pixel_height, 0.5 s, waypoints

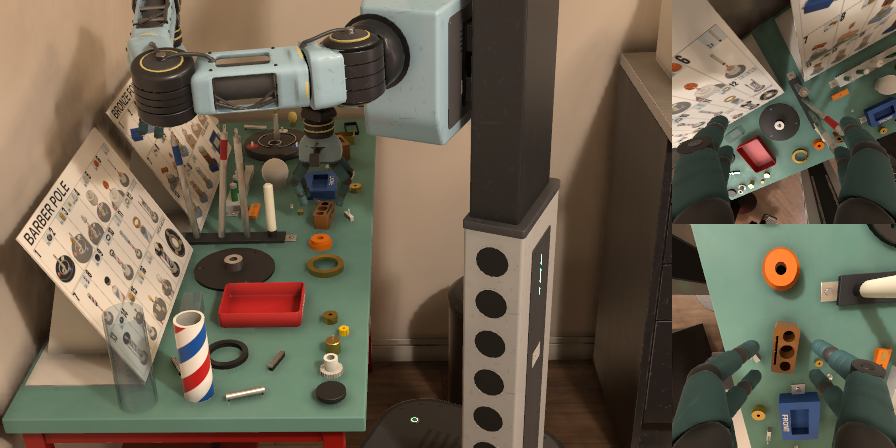R -67 847 1727, 0 100 0, -99 0 11, 54, tips 19 -33 131, 19 37 132, -19 36 132, -19 -34 131. L -320 624 1622, 0 100 0, 54 0 84, 112, tips 19 66 131, 19 -66 131, -19 -66 131, -19 66 131. Base. Camera 906, -2 47 88, 100 5 0

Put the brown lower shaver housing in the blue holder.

R323195058501508500468t500516497i500476495m500476495r500524495 L175116281i500500500r500501500 B500500500
